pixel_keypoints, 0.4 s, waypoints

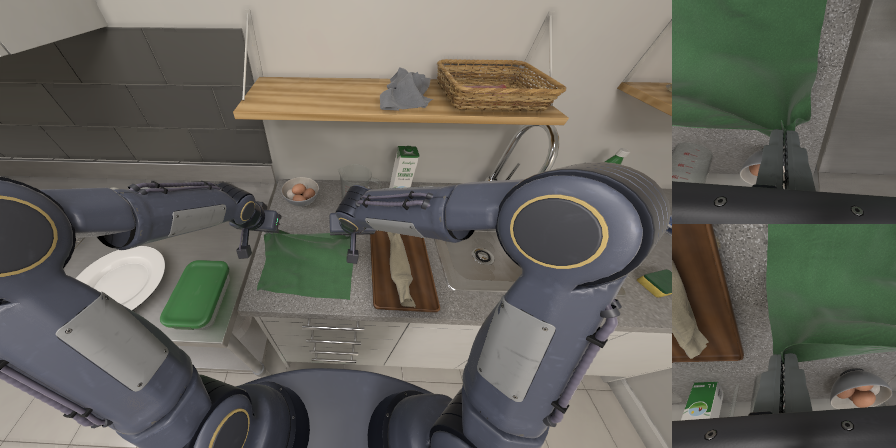R 39 23 693, -2 24 97, -100 3 -2, 2. L -193 15 700, 6 25 97, -99 -9 8, 2. Base. Head 3 48. Camera 694, 0 -67 -74

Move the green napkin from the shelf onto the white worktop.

R515485654514501630510500630 L429480650440497627443497628 B500500500
